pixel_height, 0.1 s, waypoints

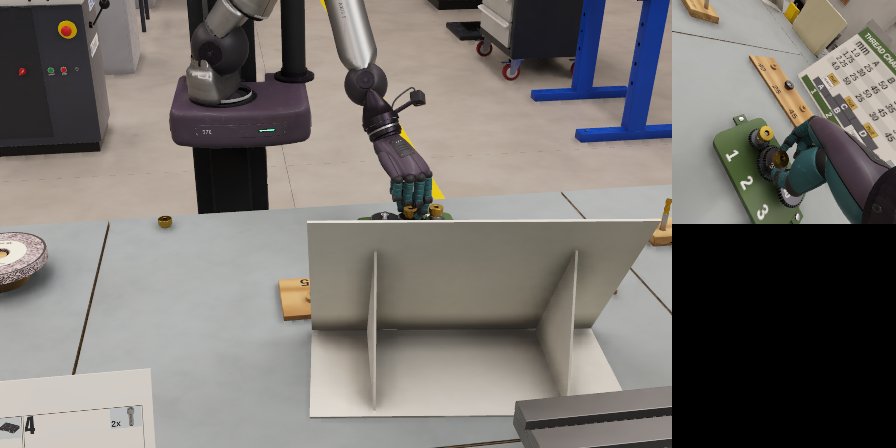R 134 641 1274, 0 100 0, 60 -1 -80, 16, tips 15 25 124, 16 67 125, 7 45 69, -10 42 62, -21 41 56. Base. Camera 699, 0 47 88, 100 0 0

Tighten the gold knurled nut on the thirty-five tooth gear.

R409209058500500500496t486505500i513496500m500500499r500500500l500500500 B500500500
